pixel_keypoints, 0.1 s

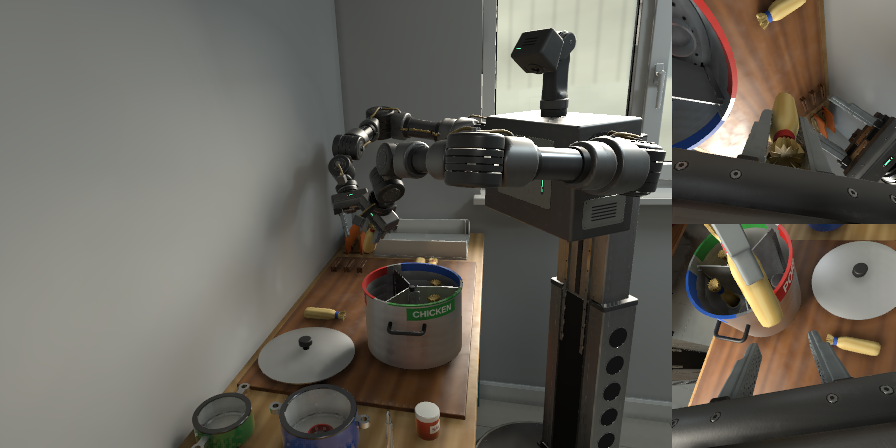R 65 19 1356, 22 90 -38, -97 21 -8, 54. L 99 28 1262, -10 60 80, -53 -71 46, 28. Base. Camera 709, -9 -95 -31

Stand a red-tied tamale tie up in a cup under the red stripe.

R507467493526519495502528512 L545469479533512472544524475 B500500500
